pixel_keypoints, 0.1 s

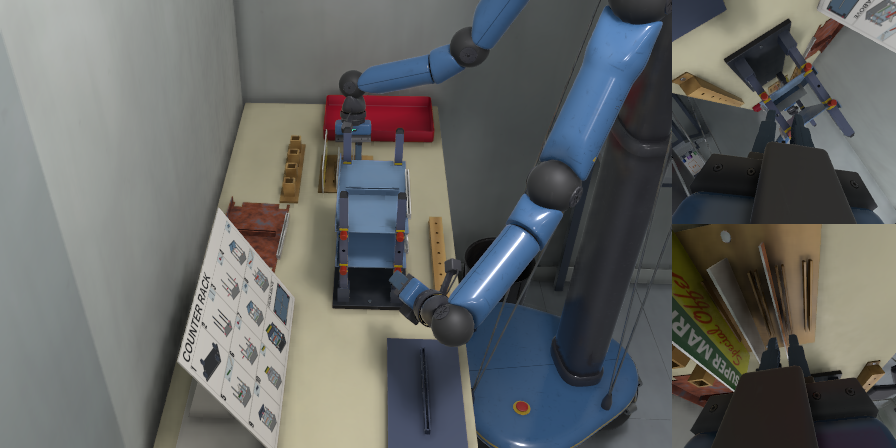R 47 -160 2088, 1 92 40, 100 0 -2, 16. L 135 120 1553, -32 -27 91, -71 -57 -42, 24. Base. Camera 1246, 0 -78 -63

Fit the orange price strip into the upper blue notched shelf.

R516353503510416503523416503 L590618500 B500500500
